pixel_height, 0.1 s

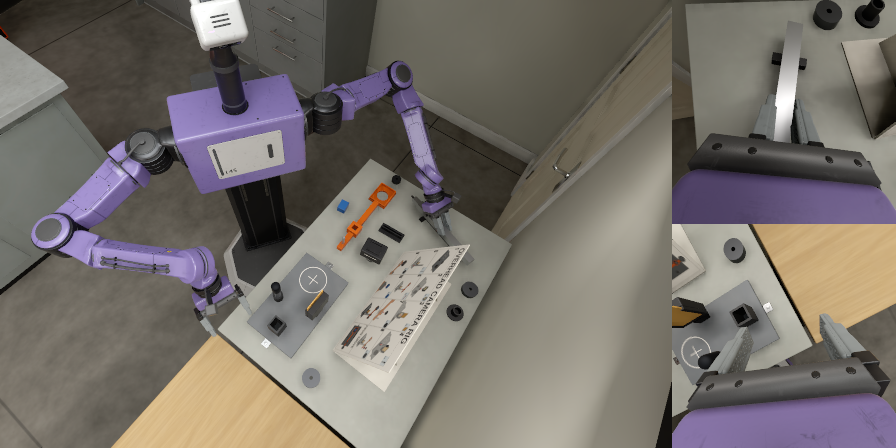R -233 1000 238, 28 87 -41, -83 0 -56, 94. L 449 1125 597, 40 71 -58, -83 1 -56, 24. Base. Camera 1166, 5 88 47, 100 -5 0

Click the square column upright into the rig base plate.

R229318165 L446224075500499502476 B500500500
